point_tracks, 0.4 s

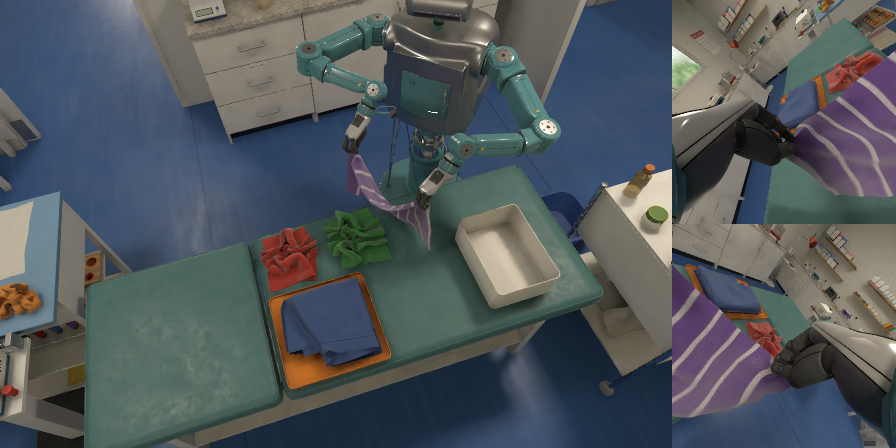R 70 -268 1657, -1 61 79, -71 55 -44, 0, tips 14 50 120, 23 47 122, 3 58 125. L 295 -70 1512, -1 62 79, 73 -53 43, 0, tips 18 -44 123, 22 -58 126, 3 -53 124. Base. Camera 2253, -7 -54 -84
0: (355.9, 122.9, 1.563)
1: (356.2, 147.7, 1.662)
2: (352.4, 150.3, 1.653)
3: (0.014, 0.050, 0.120)
4: (0.023, 0.047, 0.122)
5: (0.003, 0.058, 0.125)
10: (430.7, 176.6, 1.417)
11: (426.3, 200.4, 1.516)
12: (422.4, 203.5, 1.508)
13: (0.018, -0.044, 0.123)
14: (0.022, -0.058, 0.126)
15: (0.003, -0.053, 0.124)
base: (0.000, 0.000, 0.000)

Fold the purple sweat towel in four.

0: (341.3, 113.6, 1.529)
1: (341.6, 140.3, 1.626)
2: (338.2, 143.1, 1.615)
3: (0.019, 0.069, 0.110)
4: (0.019, 0.037, 0.116)
5: (0.004, 0.047, 0.120)
10: (433.3, 160.2, 1.394)
11: (427.9, 186.4, 1.491)
12: (424.7, 189.8, 1.480)
13: (0.019, -0.070, 0.109)
14: (0.020, -0.035, 0.115)
15: (0.004, -0.046, 0.121)
